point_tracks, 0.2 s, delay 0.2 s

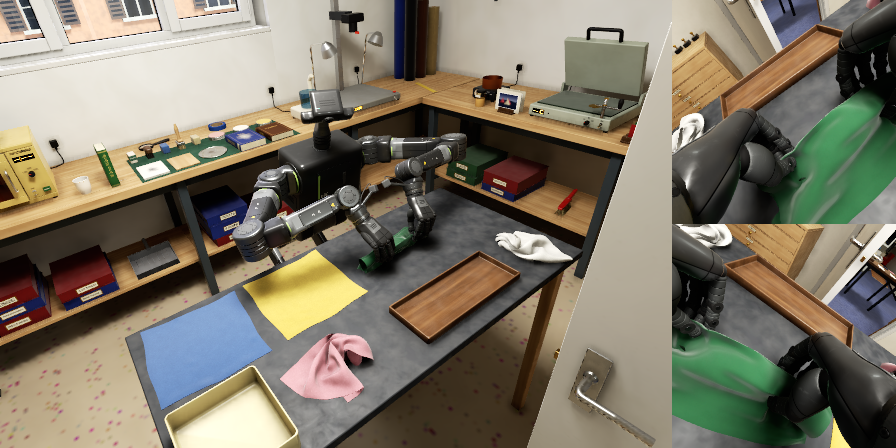R 153 93 1271, 20 75 63, 70 34 -63, 29, tips 15 19 125, 22 63 127, 4 63 126, -12 55 122, -28 55 109. L 264 41 1338, -8 88 48, -48 -45 75, 0, tips 17 -38 124, 22 -53 126, 3 -50 126, -13 -47 122, -27 -49 110. Base. Camera 823, -8 -84 -54
0: (378.2, 224.3, 1.195)
1: (377.2, 249.4, 1.286)
2: (389.3, 255.5, 1.255)
3: (0.015, 0.019, 0.125)
4: (0.022, 0.063, 0.127)
5: (0.004, 0.063, 0.126)
6: (-0.012, 0.055, 0.122)
7: (-0.028, 0.055, 0.109)
10: (420.2, 202.9, 1.281)
11: (411.9, 233.8, 1.345)
12: (415.7, 236.6, 1.330)
13: (0.017, -0.038, 0.124)
14: (0.022, -0.053, 0.126)
15: (0.003, -0.050, 0.126)
16: (-0.013, -0.047, 0.122)
17: (-0.027, -0.049, 0.110)
base: (0.000, 0.000, 0.000)

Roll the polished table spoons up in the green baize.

0: (377.0, 222.6, 1.197)
1: (378.1, 248.8, 1.283)
2: (386.3, 252.9, 1.262)
3: (0.017, 0.046, 0.118)
4: (0.020, 0.046, 0.121)
5: (0.004, 0.053, 0.123)
6: (-0.012, 0.052, 0.122)
10: (418.9, 201.4, 1.283)
11: (410.9, 232.4, 1.348)
12: (414.7, 235.2, 1.332)
13: (0.017, -0.058, 0.116)
14: (0.020, -0.039, 0.121)
15: (0.005, -0.043, 0.122)
base: (-0.002, 0.000, 0.001)
